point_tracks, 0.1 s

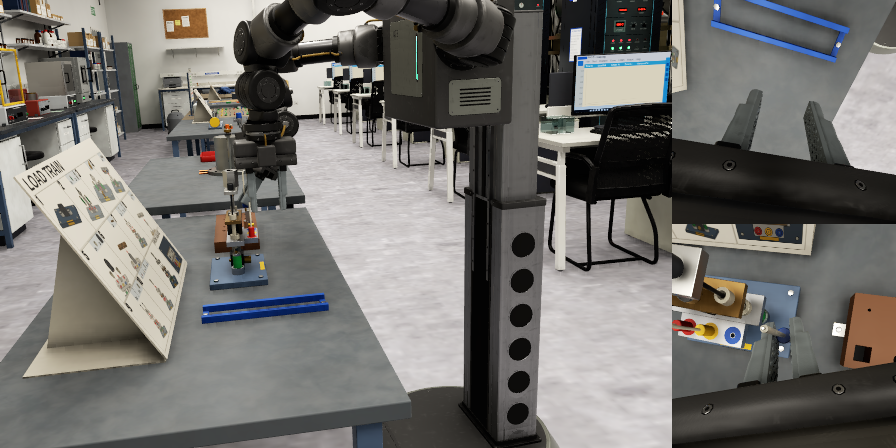R -228 -62 1554, -46 89 -6, -50 -20 84, 13. L -126 -37 1157, 4 97 25, 98 -9 19, 42. Base. Camera 1242, -5 -97 -25
0: (266.2, 156.1, 1.562)
1: (246.3, 199.4, 1.541)
2: (241.4, 197.3, 1.568)
10: (262.7, 138.6, 1.127)
11: (283.9, 201.7, 1.163)
12: (250.8, 204.6, 1.151)
base: (0.000, 0.000, 0.000)

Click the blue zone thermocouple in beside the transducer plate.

0: (274.3, 160.8, 1.521)
1: (253.0, 204.9, 1.505)
2: (249.8, 203.5, 1.523)
10: (262.8, 138.4, 1.127)
11: (284.0, 201.4, 1.163)
12: (250.8, 204.3, 1.152)
